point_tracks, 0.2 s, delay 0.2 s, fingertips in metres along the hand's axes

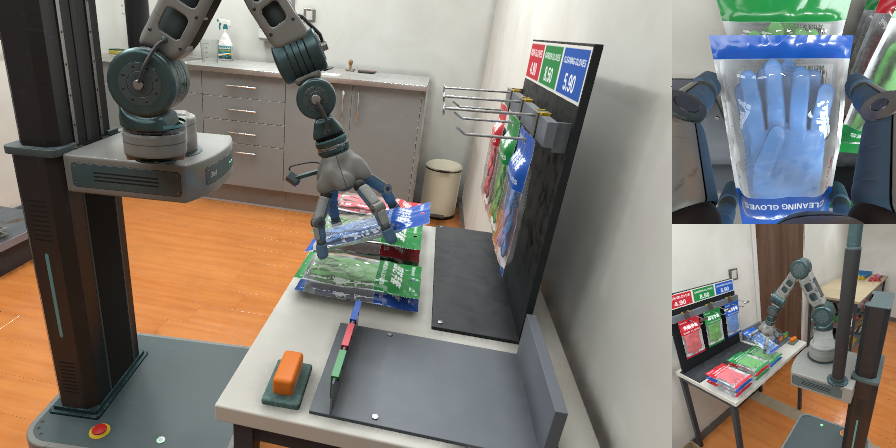R 49 13 923, 32 90 29, 80 -42 43, 160, tips 0 -92 155, 90 0 156, 0 91 156, -90 0 156. Base. Camera 489, 7 -92 -38
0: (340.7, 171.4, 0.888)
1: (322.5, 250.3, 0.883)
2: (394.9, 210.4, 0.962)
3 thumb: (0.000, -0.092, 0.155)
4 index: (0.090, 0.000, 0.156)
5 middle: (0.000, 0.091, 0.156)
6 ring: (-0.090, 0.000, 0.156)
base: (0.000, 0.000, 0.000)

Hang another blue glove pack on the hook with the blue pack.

0: (335.2, 162.8, 0.881)
1: (340.7, 242.3, 0.870)
2: (401.2, 189.1, 0.935)
3 thumb: (0.000, -0.089, 0.157)
4 index: (0.083, -0.001, 0.158)
5 middle: (-0.001, 0.082, 0.159)
6 ring: (-0.079, -0.001, 0.159)
